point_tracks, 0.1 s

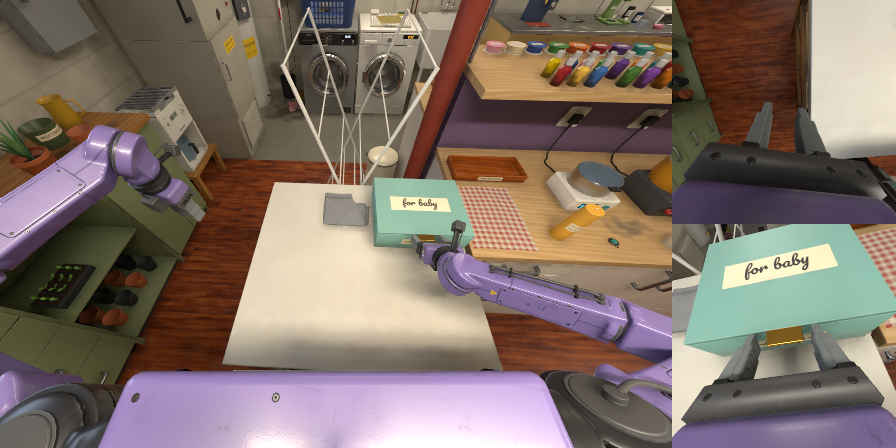R 282 49 690, 4 -29 96, 100 4 -3, 72. L -374 -29 580, 4 46 89, 95 26 -17, 33. Base. Head 0 55. Camera 688, 0 -57 -82
0: (443.1, 255.8, 0.575)
1: (411.5, 238.4, 0.691)
2: (441.6, 239.6, 0.689)
10: (156.4, 183.1, 0.474)
11: (199.4, 214.4, 0.576)
12: (182.2, 209.3, 0.585)
base: (0.000, 0.000, 0.000)
head: (-0.001, 0.959)

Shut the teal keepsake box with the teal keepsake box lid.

0: (443.6, 256.3, 0.572)
1: (411.8, 239.5, 0.689)
2: (442.0, 240.6, 0.687)
10: (156.5, 183.0, 0.474)
11: (199.5, 214.4, 0.576)
12: (182.3, 209.3, 0.585)
head: (0.001, 0.959)
